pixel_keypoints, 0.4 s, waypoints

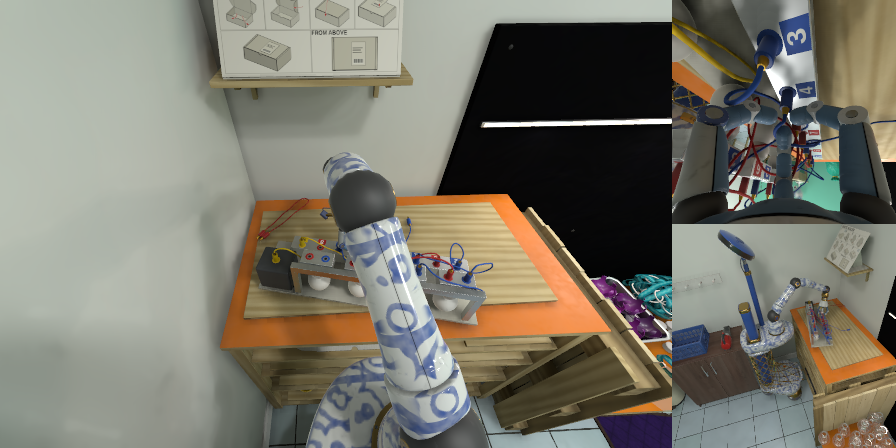R 73 70 817, 28 83 49, 81 -47 34, 15, tips 0 -17 133, 13 8 132, -13 7 132. Base. Head -3 46. Camera 1596, 0 -70 -72

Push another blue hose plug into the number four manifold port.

R513472483517529482528518487t500498500i503502500m493504501 B500500500 E500501
